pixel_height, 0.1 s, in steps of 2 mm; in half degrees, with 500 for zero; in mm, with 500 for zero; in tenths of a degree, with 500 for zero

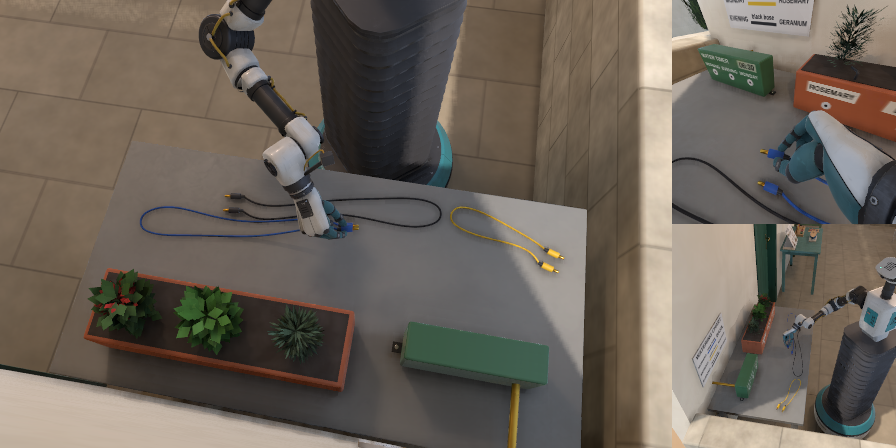R -29 1190 442, 58 82 -1, -1 0 -100, 2, tips 15 34 124, 16 57 125, 7 45 63, -10 42 56, -22 42 51. Base. Camera 2075, -3 93 36, 100 4 0

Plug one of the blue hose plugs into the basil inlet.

R336229443500512500498t502517494i504483493m500500500r500500500l500500500 B500500500
